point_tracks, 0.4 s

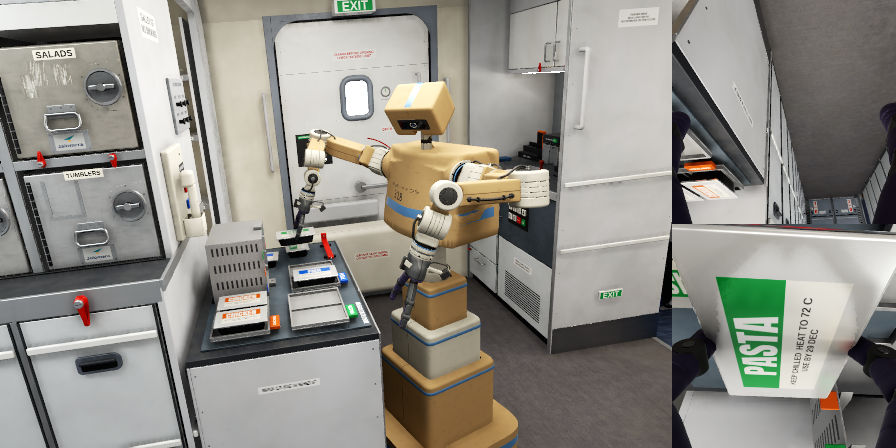R -160 35 1871, -29 93 23, 16 28 -95, 84, tips 0 -53 146, 0 49 147. L 155 211 1163, -33 91 26, 4 29 -96, 126, tips 0 75 146, 0 -74 147. Base. Camera 713, -8 -95 -30
0: (303.4, 203.7, 1.844)
1: (294.4, 228.0, 1.921)
2: (296.4, 235.8, 1.822)
3: (0.000, -0.053, 0.146)
4: (0.000, 0.049, 0.147)
10: (415.1, 264.9, 1.132)
11: (402.3, 321.7, 1.094)
12: (392.4, 294.5, 1.233)
13: (0.000, 0.075, 0.146)
14: (0.000, -0.074, 0.147)
base: (0.000, 0.000, 0.000)

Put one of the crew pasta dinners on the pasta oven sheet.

0: (303.9, 203.1, 1.839)
1: (294.9, 227.9, 1.909)
2: (296.7, 234.6, 1.825)
3: (0.000, -0.039, 0.147)
4: (0.000, 0.030, 0.146)
10: (416.6, 266.1, 1.129)
11: (403.7, 323.0, 1.091)
12: (393.6, 295.5, 1.230)
base: (-0.025, 0.072, 0.192)
